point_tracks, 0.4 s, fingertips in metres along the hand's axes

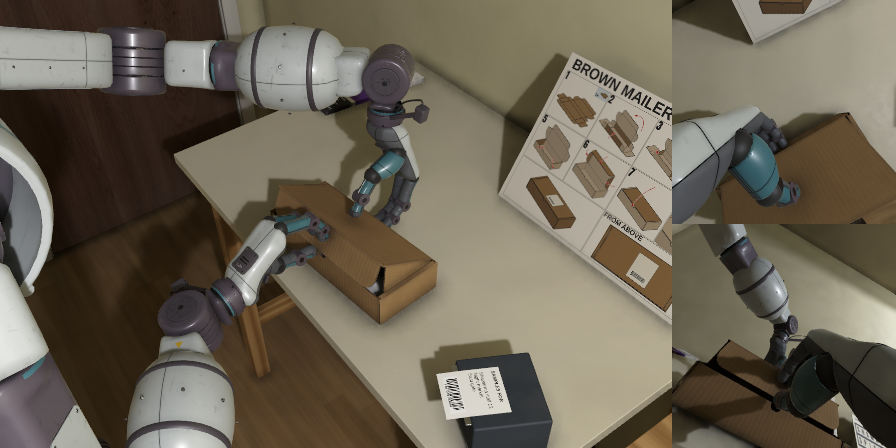R -44 30 1254, 70 -6 71, 31 -87 -39, 17, tips 21 39 153, 29 76 154, 6 77 154. L 64 -19 1318, -47 88 9, -58 -24 -78, 66, tips 22 -15 153, 29 -101 155, 6 -103 154. Base. Camera 1762, -7 -74 -67
0: (254.3, 246.9, 1.169)
1: (306.0, 250.1, 1.262)
2: (312.5, 231.5, 1.247)
3 thumb: (0.021, 0.039, 0.153)
4 index: (0.029, 0.076, 0.154)
5 middle: (0.006, 0.077, 0.154)
10: (403.2, 153.3, 1.307)
11: (357.6, 206.5, 1.284)
12: (383.7, 218.4, 1.351)
13 thumb: (0.022, -0.015, 0.153)
14 index: (0.029, -0.101, 0.155)
15 middle: (0.006, -0.103, 0.154)
base: (0.000, 0.000, 0.000)

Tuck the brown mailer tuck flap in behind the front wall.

0: (258.7, 244.4, 1.173)
1: (309.0, 250.1, 1.267)
2: (316.6, 229.7, 1.252)
4 index: (0.030, 0.079, 0.155)
5 middle: (0.006, 0.081, 0.156)
10: (402.3, 154.8, 1.308)
11: (358.8, 208.7, 1.289)
12: (380.2, 218.9, 1.345)
13 thumb: (0.021, -0.015, 0.153)
14 index: (0.030, -0.101, 0.154)
15 middle: (0.005, -0.095, 0.153)
